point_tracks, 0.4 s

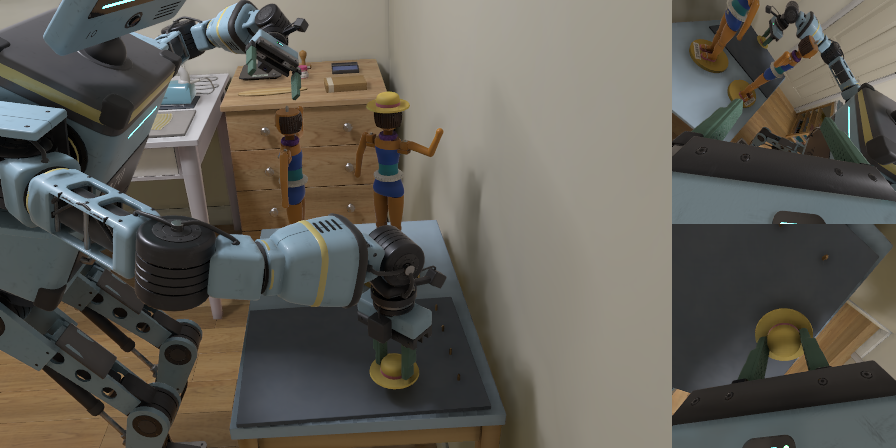R 95 226 979, 6 87 49, 73 30 -62, 43. L -138 -319 1351, 7 81 -58, -76 -33 -56, 110. Base. Camera 741, -5 -87 -49
0: (392.7, 302.9, 0.920)
1: (378.5, 353.7, 0.999)
2: (408.9, 371.0, 0.960)
10: (272.9, 46.1, 1.420)
11: (249.4, 66.9, 1.314)
12: (296.4, 93.9, 1.387)
base: (0.000, 0.000, 0.000)

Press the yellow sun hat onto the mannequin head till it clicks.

0: (390.0, 246.2, 0.880)
1: (376.2, 304.3, 0.958)
2: (405.9, 319.4, 0.921)
10: (272.8, 46.1, 1.420)
11: (249.3, 66.9, 1.314)
12: (296.4, 93.8, 1.387)
